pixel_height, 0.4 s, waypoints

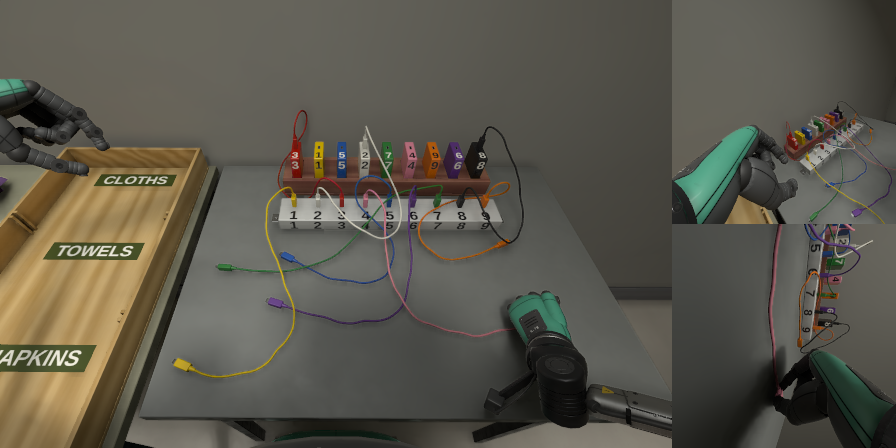R 382 569 236, 74 62 24, -31 0 95, 0, tips 15 38 124, 15 61 126, 7 43 70, -10 40 62, -21 39 56. L -312 256 324, 57 82 3, -33 26 -91, 13, tips 15 -27 124, 15 -67 126, 6 -44 74, -10 -40 66, -22 -39 60. Base. Head 0 48. Camera 581, 0 77 63, 100 0 0

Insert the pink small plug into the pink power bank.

R549317030498500502500t501510497i502486495m500500496r500500497l500501497 L087153325500500500499t501500500i500500500m500501499r500500498l500500499 B500500500 E499499
